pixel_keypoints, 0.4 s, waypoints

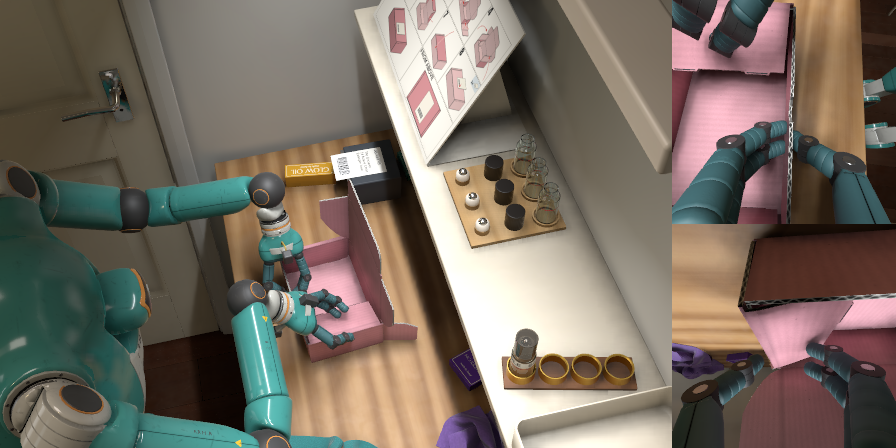R 13 194 1773, 73 25 63, -28 -74 62, 45, tips 0 -31 146, 12 32 147, -12 30 146. L -88 146 1871, 20 90 38, -96 26 -12, 0, tips 0 11 144, 12 -3 145, -12 -3 144. Base. Camera 1595, -6 -62 -79

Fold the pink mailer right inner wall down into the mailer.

R478643512524681515516647512t500506498i500495498m500496499 L443531506451611506460607506t500479489i500517492m500515494 B500500500
